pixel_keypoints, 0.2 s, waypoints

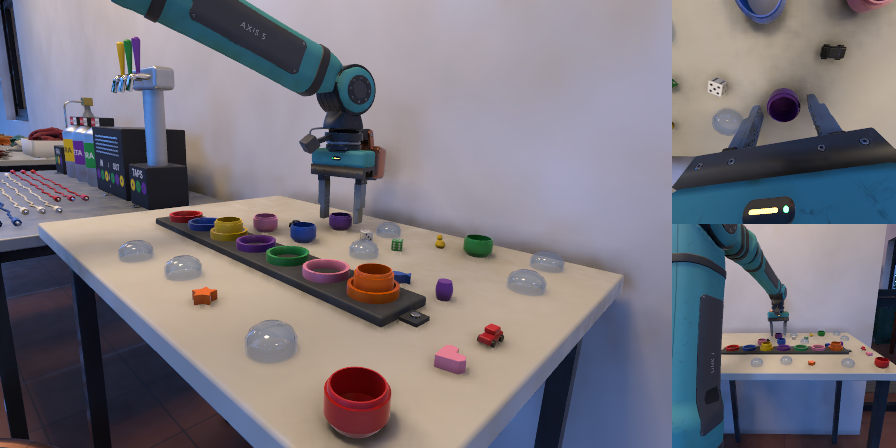R 9 -19 776, -4 97 24, -86 -15 50, 62. Camera 191, 4 -97 -23

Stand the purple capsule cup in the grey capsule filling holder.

R506390501518488508491481493
